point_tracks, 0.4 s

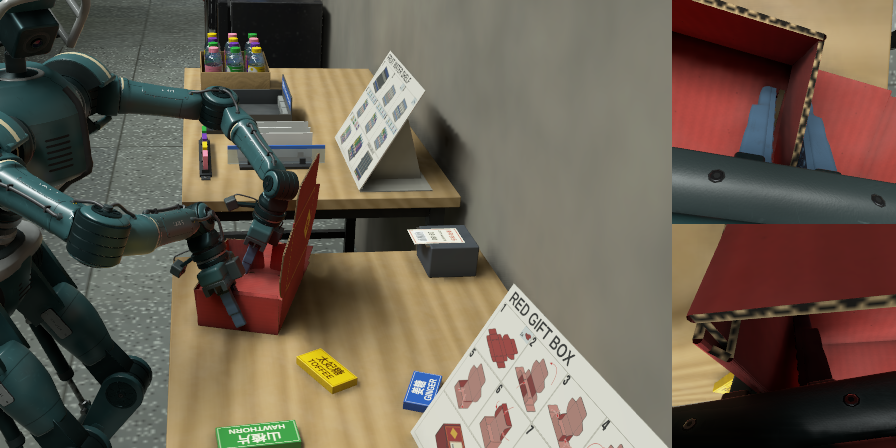R -184 181 1725, 40 90 19, 15 -26 95, 17. L -197 90 1956, -39 83 40, 10 -39 91, 14. Base. Camera 1682, 4 -91 -41
0: (213.4, 261.6, 1.702)
1: (237.4, 320.3, 1.707)
2: (242.1, 313.4, 1.742)
10: (264.9, 218.8, 1.908)
11: (246.7, 260.9, 1.971)
12: (243.6, 267.7, 1.940)
base: (0.000, 0.000, 0.000)

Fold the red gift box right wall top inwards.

0: (213.7, 264.3, 1.709)
1: (237.6, 322.9, 1.707)
2: (242.3, 317.4, 1.740)
10: (265.1, 219.7, 1.909)
11: (246.8, 261.8, 1.972)
12: (243.7, 268.5, 1.941)
